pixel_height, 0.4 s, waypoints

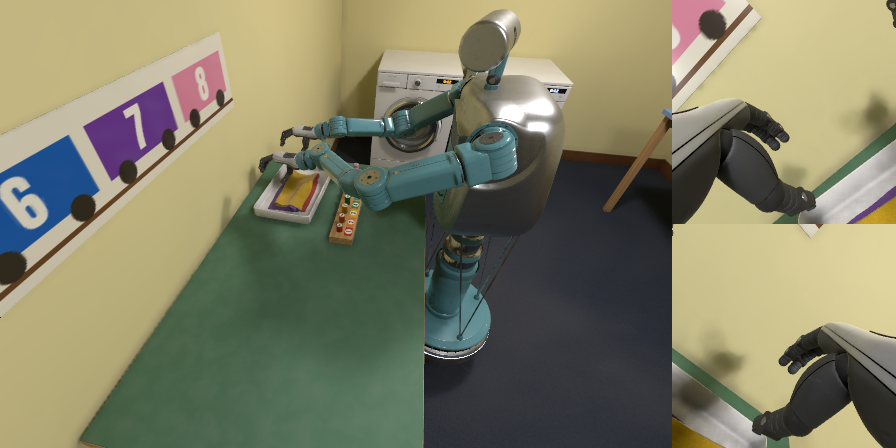R -179 678 1242, -51 85 13, -82 -53 21, 65, tips 15 7 125, 21 87 126, 4 87 125. L -223 671 1038, -51 85 13, 82 53 -21, 65, tips 15 -7 125, 21 -87 126, 4 -87 125. Base. Camera 818, 0 66 75, 100 -1 0

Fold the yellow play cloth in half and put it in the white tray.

R296139181500500500531t500482499i500518499m500519500 L276166192500500500531t500520498i500482498m500480500 B500500500
